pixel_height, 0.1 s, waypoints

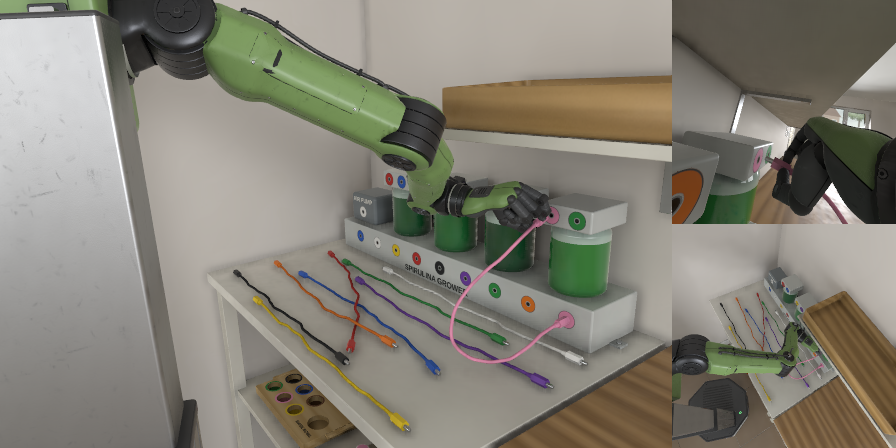R 356 280 876, 74 62 -25, 35 -68 -65, 2, tips 19 35 106, 18 58 108, 6 46 63, -10 43 56. Base. Camera 508, -2 28 96, 100 6 0

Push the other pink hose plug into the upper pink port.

R542224228493500506498t500511495i503487492m500500499r500501500 B500500500
